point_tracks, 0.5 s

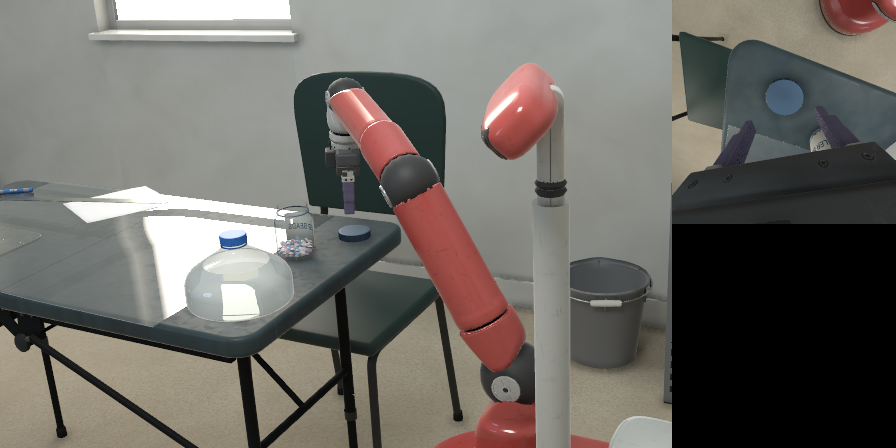R 26 -51 2010, 3 92 40, 3 40 -92, 84. Camera 1452, -8 -94 -34
0: (345.8, 144.6, 1.962)
1: (346.5, 189.8, 2.058)
2: (348.5, 208.3, 1.962)

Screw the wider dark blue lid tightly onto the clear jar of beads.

0: (346.7, 150.9, 1.978)
1: (347.9, 198.2, 2.067)
2: (353.8, 213.5, 1.970)
